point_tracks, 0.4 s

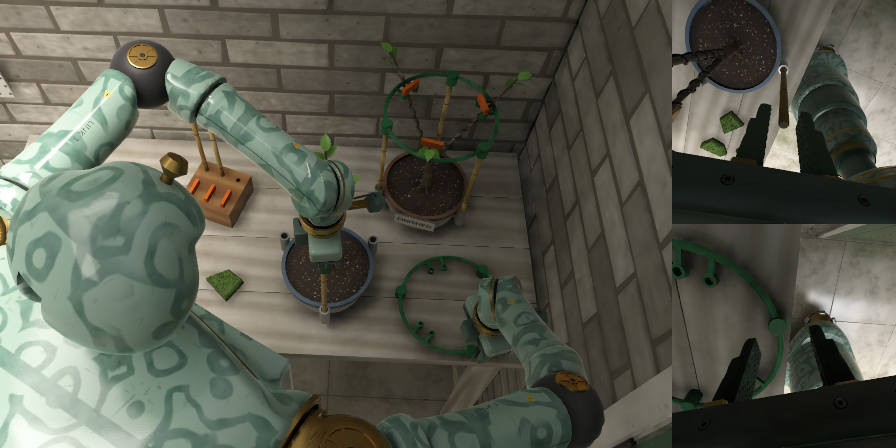R 274 235 1198, 0 52 85, 26 82 -50, 48. L -19 58 1027, 0 51 86, 10 85 -51, 26. Base. Camera 1218, 0 -51 -86
0: (489.4, 319.7, 1.095)
1: (469.5, 327.8, 1.215)
2: (482.6, 359.9, 1.181)
10: (321.9, 220.3, 0.924)
11: (324.5, 269.8, 1.015)
12: (322.2, 245.5, 1.038)
base: (0.000, 0.000, 0.000)

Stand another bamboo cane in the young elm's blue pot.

0: (489.3, 319.7, 1.095)
1: (469.4, 327.8, 1.215)
2: (482.5, 359.9, 1.181)
10: (301.8, 197.6, 0.868)
11: (303.3, 253.1, 0.959)
12: (307.5, 226.2, 0.983)
